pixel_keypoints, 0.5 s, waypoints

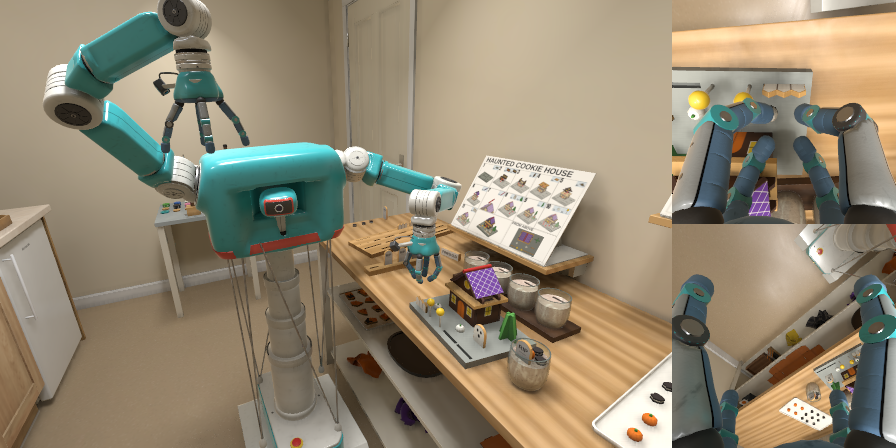R -248 -154 670, 5 94 33, 92 -17 36, 126, tips 0 -73 123, 72 0 123, 0 72 123, -72 0 123. L 243 147 981, 5 95 32, -88 -11 46, 27, tips 0 20 123, 20 0 123, 0 -20 123, -21 0 123. Base. Camera 598, -5 -94 -33

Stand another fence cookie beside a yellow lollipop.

R360278499330384500409374500t500500500m500500500r500500500 L586512496576569499595575495t500500500i500500499m500499500 B500500500
